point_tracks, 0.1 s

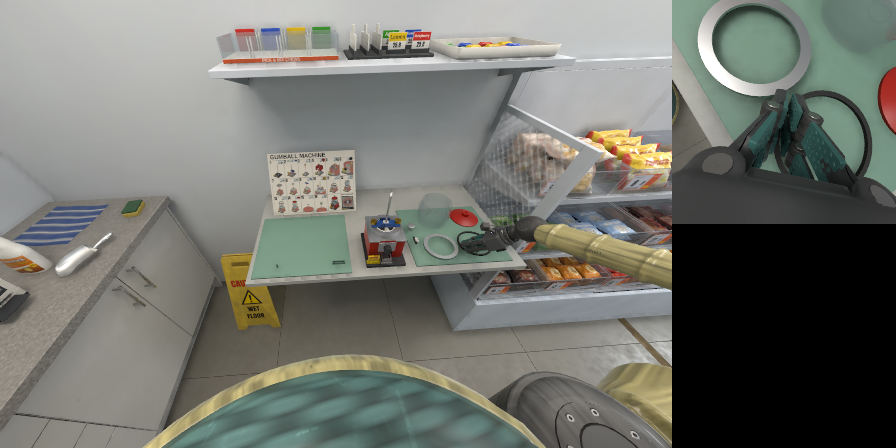R 550 92 933, -40 33 86, 67 -53 52, 5. Base. Head -14 44. Camera 766, -2 -72 -70
0: (496.1, 237.2, 0.831)
1: (465.8, 246.9, 0.927)
2: (468.0, 243.4, 0.940)
base: (0.000, 0.000, 0.000)
head: (-0.242, 0.768)

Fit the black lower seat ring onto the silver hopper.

0: (496.5, 237.4, 0.832)
1: (466.4, 246.8, 0.929)
2: (468.2, 243.9, 0.940)
